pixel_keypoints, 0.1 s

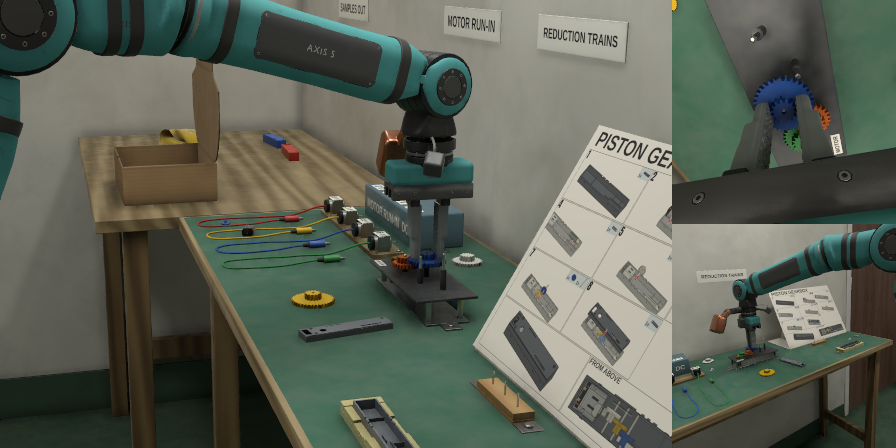R 124 33 1377, 0 97 24, -98 5 -20, 22. Base. Camera 439, 0 -97 -24

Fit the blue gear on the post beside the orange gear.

R592412501601540500578541502 B500500500
